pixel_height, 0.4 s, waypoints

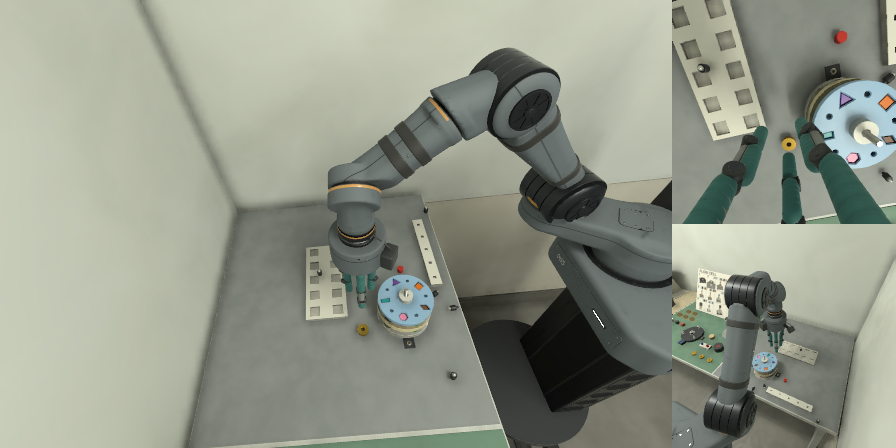R 0 612 348, 0 100 0, 84 0 54, 40. Base. Camera 711, -7 74 67, 100 9 0

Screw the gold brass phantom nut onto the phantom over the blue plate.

R359320047500487501500 B500500500
